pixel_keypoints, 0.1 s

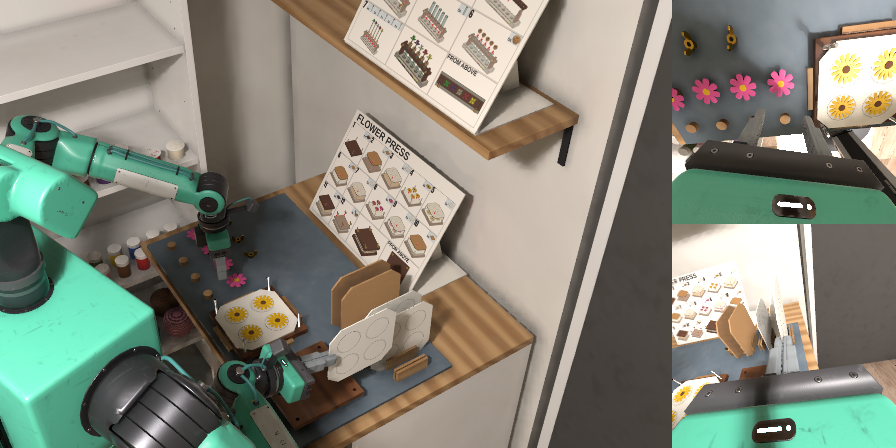R -15 253 1539, 79 -14 59, 55 58 -60, 1. L -267 95 1874, 0 77 64, 29 61 -74, 55. Base. Camera 1366, 0 -77 -64

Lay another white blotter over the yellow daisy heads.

R411725487464695487468704489 L372481519380556519374526518 B500500500
